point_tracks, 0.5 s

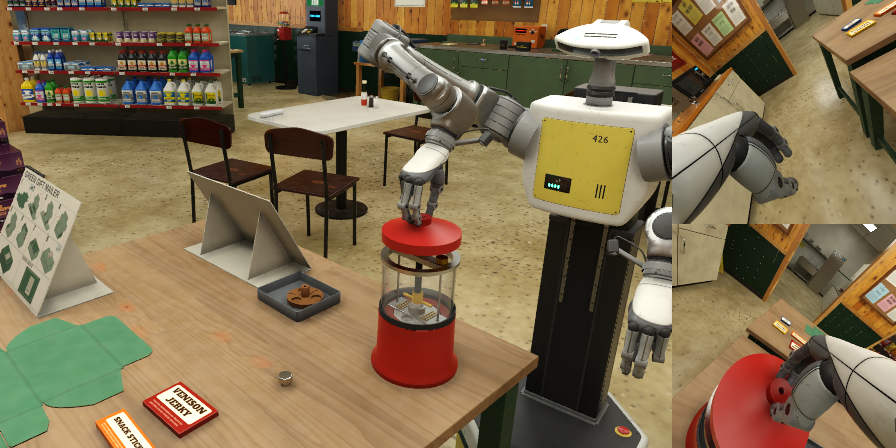R 180 -17 1203, -1 93 37, -73 24 -63, 31, tips 14 25 134, 26 73 135, 6 73 135, -11 47 60. L 514 237 992, 0 93 37, 50 -32 81, 30, tips 15 -27 134, 25 -73 135, 7 -74 135, -11 -44 71. Base. Camera 794, 0 -93 -37
0: (424.7, 159.4, 1.159)
1: (428.6, 212.1, 1.219)
2: (412.9, 217.9, 1.187)
3: (0.014, 0.025, 0.134)
4: (0.026, 0.073, 0.135)
5: (0.006, 0.073, 0.135)
6: (-0.011, 0.047, 0.060)
10: (646.3, 299.2, 0.948)
11: (633.8, 353.1, 1.012)
12: (631.5, 368.0, 0.972)
13: (0.015, -0.027, 0.134)
14: (0.025, -0.073, 0.135)
15: (0.007, -0.074, 0.135)
16: (-0.011, -0.044, 0.071)
base: (0.000, 0.000, 0.000)

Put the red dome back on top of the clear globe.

0: (424.6, 163.4, 1.162)
1: (426.4, 216.6, 1.218)
2: (415.1, 220.8, 1.195)
3: (0.012, 0.051, 0.126)
4: (0.024, 0.059, 0.131)
5: (0.006, 0.061, 0.131)
6: (-0.011, 0.046, 0.060)
10: (646.3, 299.1, 0.948)
11: (633.9, 352.9, 1.012)
12: (631.5, 368.0, 0.972)
14: (0.026, -0.072, 0.135)
